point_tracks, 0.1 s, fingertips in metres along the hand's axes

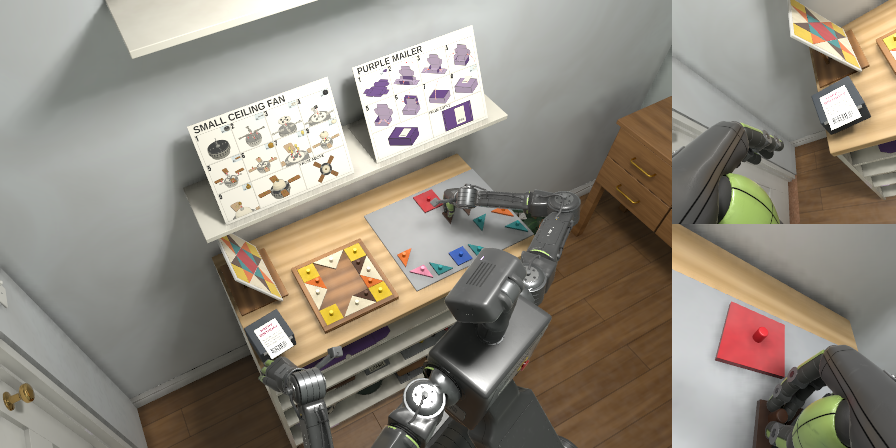R 414 -45 1977, 6 61 79, -11 -78 62, 6, tips 15 35 125, 24 57 126, 6 57 125, -9 40 62, -21 39 56. L -111 391 1324, 6 61 79, 72 52 -46, 96, tips 15 12 123, 21 -106 124, 4 -106 125, -13 -107 122, -28 -104 102. Base. Camera 2400, -5 -62 -79
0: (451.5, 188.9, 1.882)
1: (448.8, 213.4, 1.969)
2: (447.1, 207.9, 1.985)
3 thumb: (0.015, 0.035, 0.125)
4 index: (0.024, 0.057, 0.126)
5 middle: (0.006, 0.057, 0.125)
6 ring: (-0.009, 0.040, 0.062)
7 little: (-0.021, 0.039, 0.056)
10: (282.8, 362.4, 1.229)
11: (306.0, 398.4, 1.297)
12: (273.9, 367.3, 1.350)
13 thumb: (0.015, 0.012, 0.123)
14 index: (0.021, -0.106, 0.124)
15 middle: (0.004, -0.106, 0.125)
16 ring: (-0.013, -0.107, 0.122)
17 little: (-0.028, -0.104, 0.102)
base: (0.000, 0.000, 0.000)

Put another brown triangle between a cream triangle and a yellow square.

0: (451.6, 187.8, 1.878)
1: (448.7, 211.8, 1.966)
2: (447.4, 207.6, 1.978)
3 thumb: (0.016, 0.042, 0.123)
4 index: (0.023, 0.054, 0.125)
5 middle: (0.006, 0.053, 0.124)
6 ring: (-0.010, 0.040, 0.060)
7 little: (-0.021, 0.039, 0.055)
10: (282.8, 362.4, 1.229)
11: (306.0, 398.4, 1.297)
12: (273.9, 367.3, 1.351)
